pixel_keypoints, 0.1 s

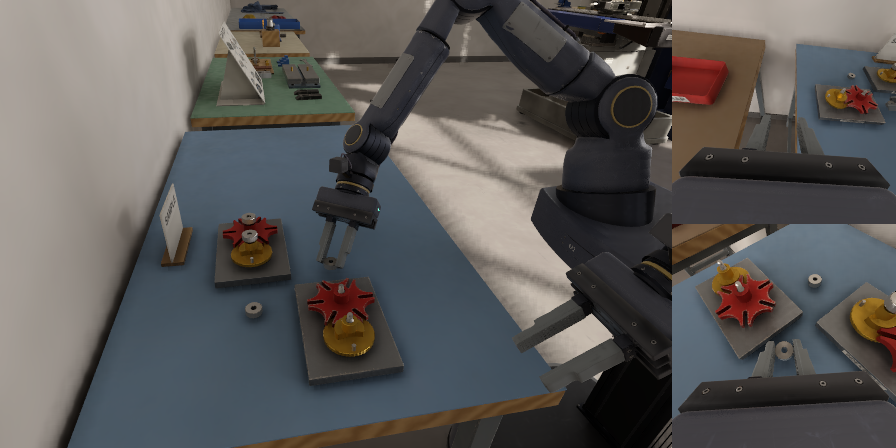R -8 61 709, -29 94 -16, -92 -23 33, 25. L 207 136 404, -82 55 17, -19 -53 82, 38. Camera 465, 2 -85 -53

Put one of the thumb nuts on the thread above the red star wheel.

R519443442502544447492539437 L814607500
